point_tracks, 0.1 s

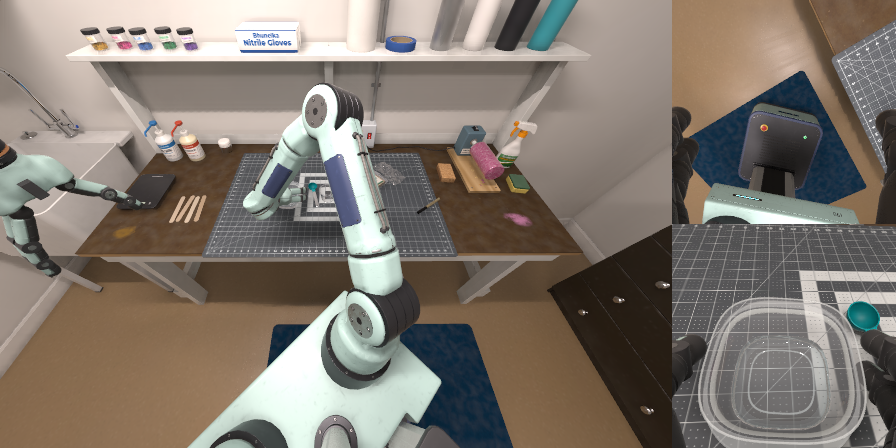R -212 -136 951, 6 -26 96, 100 6 -4, 133, tips 0 -79 177, 15 76 178, -15 76 178. L -519 15 479, 0 61 79, 45 -70 55, 152, tips 0 92 177, 15 -91 178, -15 -91 178. Camera 1507, 0 -61 -79
0: (276.3, 195.1, 0.836)
1: (267.4, 190.1, 0.955)
2: (302.9, 192.0, 0.948)
3: (0.000, -0.079, 0.177)
4: (0.015, 0.076, 0.178)
5: (-0.015, 0.076, 0.178)
10: (32.1, 188.9, 0.384)
11: (130.5, 203.6, 0.526)
12: (45.5, 262.3, 0.432)
13: (0.000, 0.092, 0.177)
14: (0.015, -0.091, 0.178)
15: (-0.015, -0.091, 0.178)

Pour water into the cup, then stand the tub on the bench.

0: (276.3, 195.1, 0.836)
1: (267.8, 190.2, 0.955)
2: (302.5, 192.0, 0.948)
4: (0.015, 0.074, 0.179)
5: (-0.015, 0.074, 0.179)
